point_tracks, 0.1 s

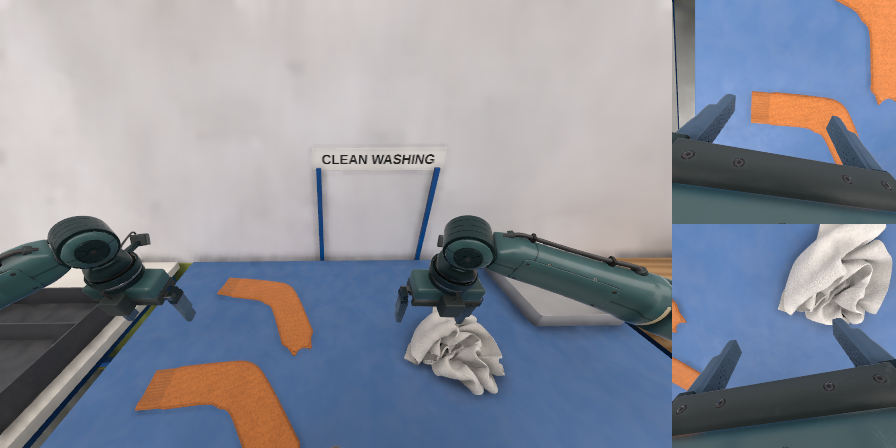R 188 186 455, 0 77 64, 100 2 -2, 110. L -359 184 457, 0 76 65, 100 0 0, 110. Base. Head 0 30. Camera 1373, 0 -87 -50
0: (446.7, 278.8, 0.378)
1: (395.7, 314.1, 0.456)
2: (460.2, 315.6, 0.453)
10: (122.7, 277.5, 0.379)
11: (190.8, 313.0, 0.457)
12: (127.3, 312.8, 0.458)
base: (0.000, 0.000, 0.000)
head: (0.000, 0.525)

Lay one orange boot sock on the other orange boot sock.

0: (420.9, 278.7, 0.393)
1: (385.9, 311.8, 0.473)
2: (430.4, 318.0, 0.461)
10: (137.1, 272.1, 0.408)
11: (190.6, 304.8, 0.489)
12: (149.8, 304.0, 0.491)
head: (-0.001, 0.528)
